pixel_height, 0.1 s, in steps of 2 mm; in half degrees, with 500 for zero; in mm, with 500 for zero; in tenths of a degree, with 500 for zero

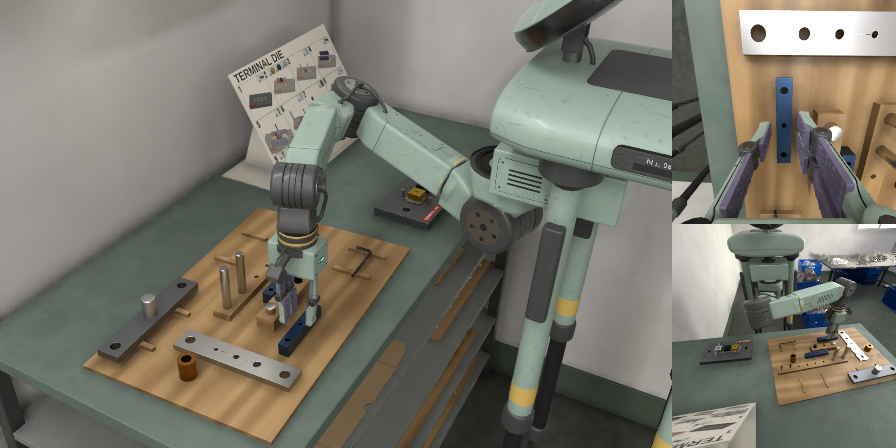R -56 795 960, 0 100 0, -90 0 44, 30. Base. Camera 1707, 0 54 84, 100 -1 0

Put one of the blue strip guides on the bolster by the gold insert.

R299313452 B500500500
